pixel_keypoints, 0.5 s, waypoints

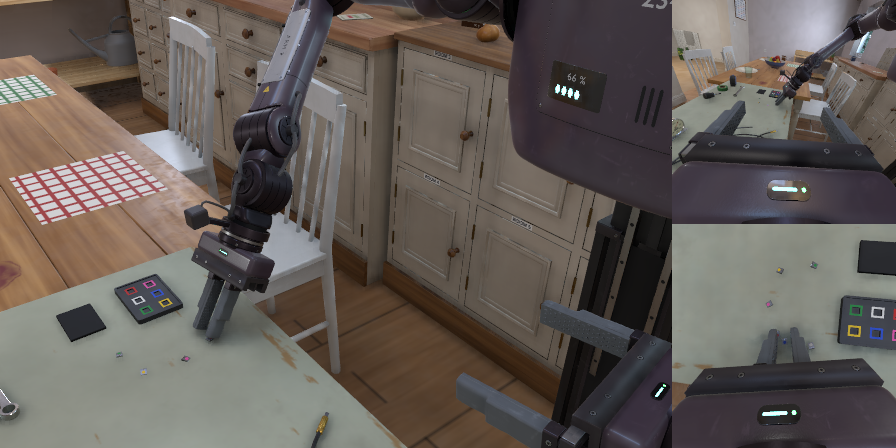R -179 142 889, -37 93 6, -75 -33 58, 18. L 144 101 504, -70 -29 66, 71 -38 59, 110. Camera 577, 0 -87 -49

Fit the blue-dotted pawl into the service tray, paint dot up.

R403529498379654501365639497 L835802500720632500631753500
